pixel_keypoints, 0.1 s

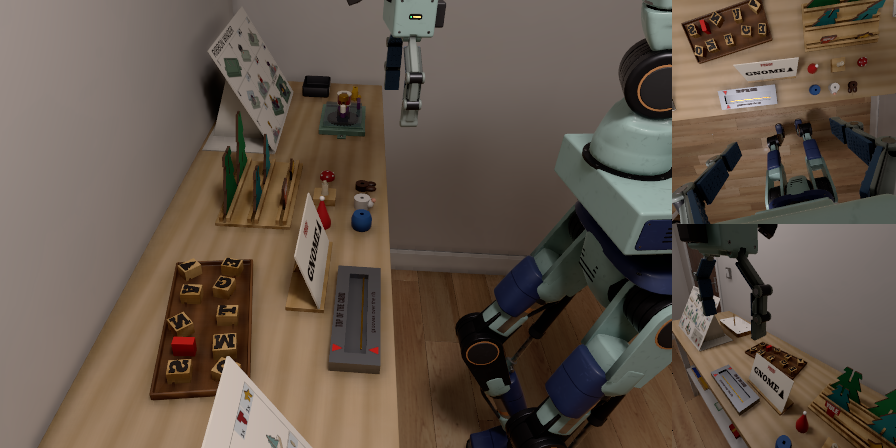R 102 -189 901, -3 82 57, -9 -57 82, 138. Base. Camera 1489, 3 -82 -57

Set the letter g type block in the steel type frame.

R568212499570356499552297499 B515518485
